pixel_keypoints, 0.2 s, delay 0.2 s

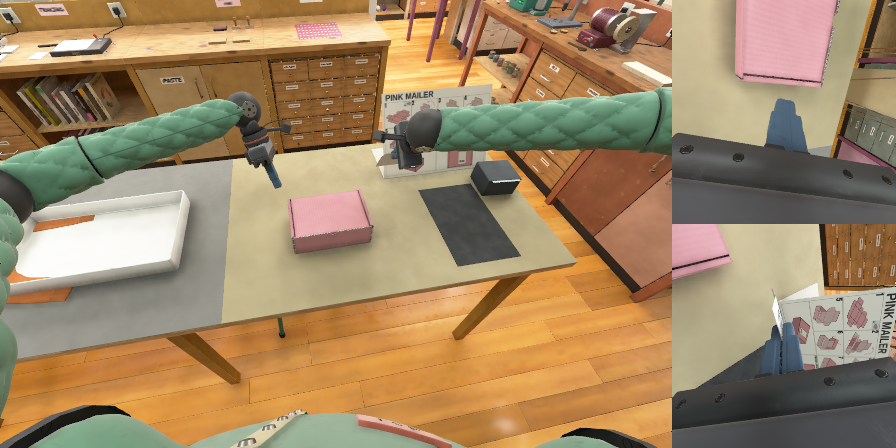R 170 -198 818, -11 0 99, -13 -99 -1, 0. L -171 -117 830, 31 82 48, 8 48 -87, 0. Base. Head 2 50. Camera 751, 0 -63 -77

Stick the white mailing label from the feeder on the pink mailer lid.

R524401494516419495515413495 L422379500440441495441435504 B500500500
